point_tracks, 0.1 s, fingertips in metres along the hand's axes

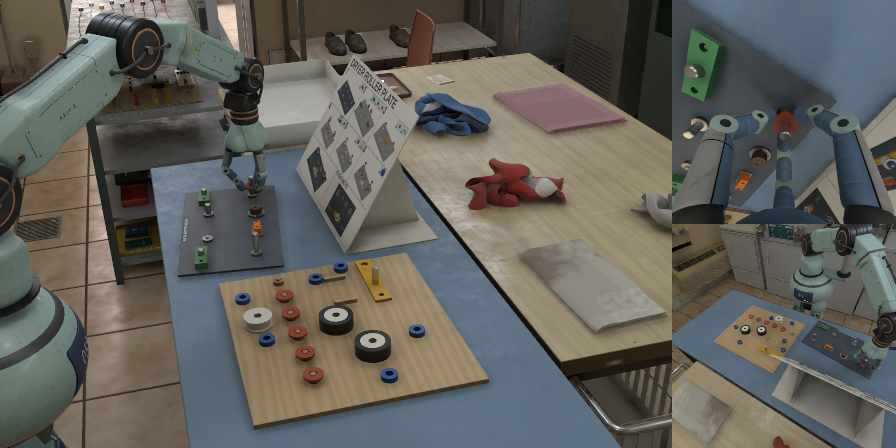R -186 -87 1862, 4 88 47, 99 -9 10, 25, tips 0 -19 146, 18 11 146, -19 11 146. Base. Camera 1685, -4 -88 -47
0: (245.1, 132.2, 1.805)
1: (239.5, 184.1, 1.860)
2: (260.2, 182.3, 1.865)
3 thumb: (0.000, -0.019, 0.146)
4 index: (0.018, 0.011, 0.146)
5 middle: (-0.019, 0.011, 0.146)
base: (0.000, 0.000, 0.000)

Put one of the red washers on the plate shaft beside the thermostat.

0: (245.3, 134.4, 1.808)
1: (243.1, 185.9, 1.863)
2: (257.1, 184.7, 1.866)
3 thumb: (0.000, -0.012, 0.143)
4 index: (0.009, 0.006, 0.142)
5 middle: (-0.008, 0.004, 0.142)
